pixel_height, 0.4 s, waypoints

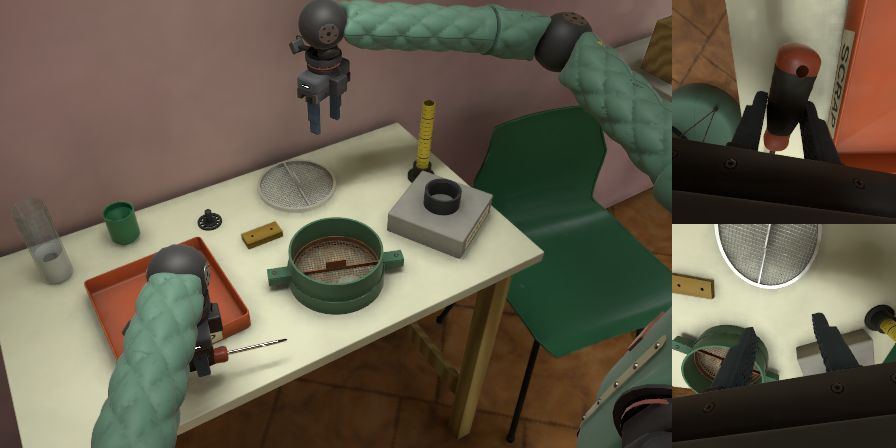R -27 727 1085, 0 100 0, 60 0 80, 55. L -229 877 611, 0 100 1, -31 -1 95, 33. Camera 940, 0 68 73, 100 1 0

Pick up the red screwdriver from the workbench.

R312101294500498500500 L199333119521544487499
